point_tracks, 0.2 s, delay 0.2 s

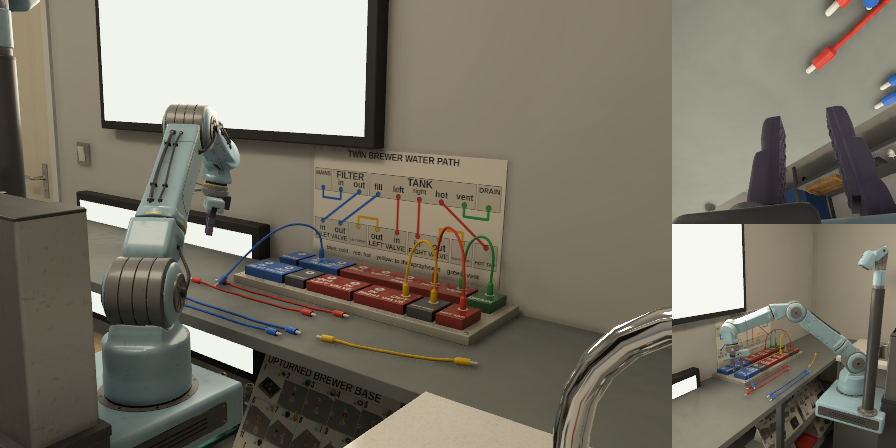R -334 13 1665, -19 98 9, 28 14 -95, 27. Base. Camera 474, 2 -98 -19
0: (215.3, 182.9, 1.654)
1: (206.8, 226.6, 1.687)
2: (208.3, 229.3, 1.643)
base: (0.000, 0.000, 0.000)

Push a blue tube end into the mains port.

0: (219.0, 195.0, 1.676)
1: (209.6, 238.6, 1.702)
2: (209.8, 240.3, 1.656)
